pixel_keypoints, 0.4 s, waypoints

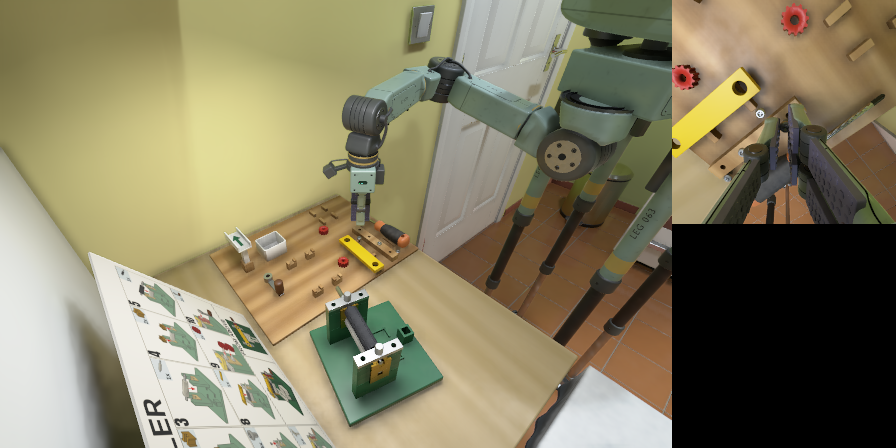R 58 -17 772, 1 79 62, 3 -62 79, 7. Base. Camera 532, -1 -78 -62

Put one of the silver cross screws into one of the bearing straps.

R531422368528500385528491380 B500500500
